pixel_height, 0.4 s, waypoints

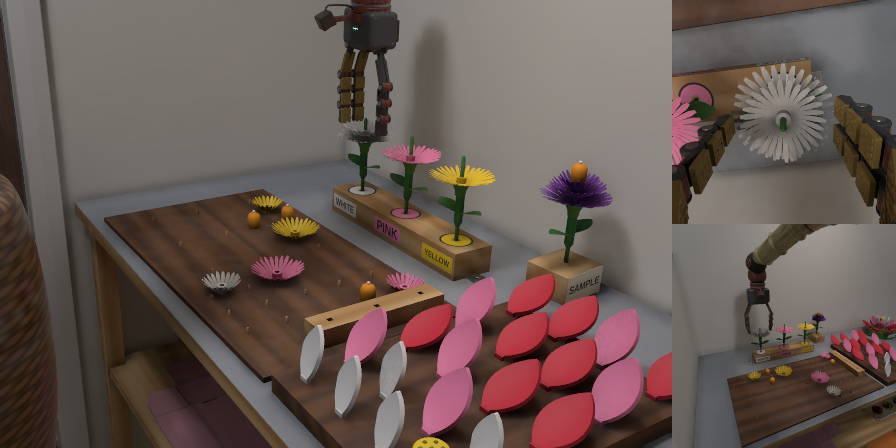R 59 320 1274, 0 100 0, -46 0 89, 88. Camera 489, 1 37 93, 100 -3 0

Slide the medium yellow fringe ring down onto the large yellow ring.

R363117171
